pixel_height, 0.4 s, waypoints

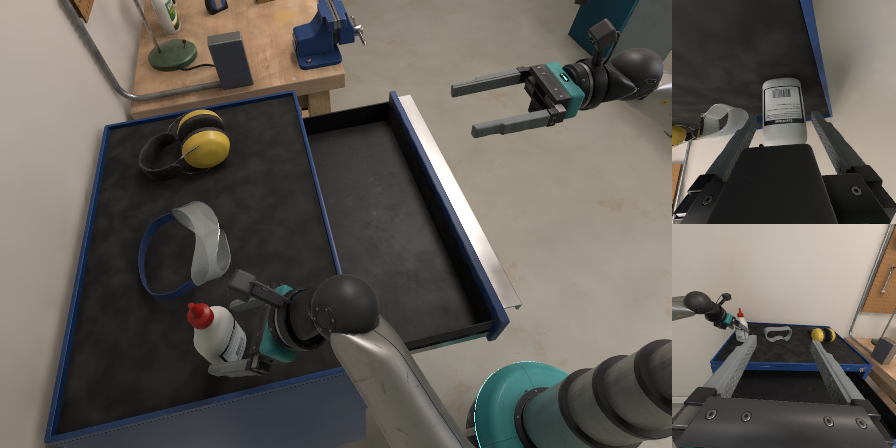R 168 374 455, -99 8 -14, -14 1 99, 80. L -182 527 186, -74 66 12, -16 0 -99, 80. Camera 710, -5 82 57, 100 6 0

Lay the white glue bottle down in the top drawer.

R469108336 L219338165500500500500
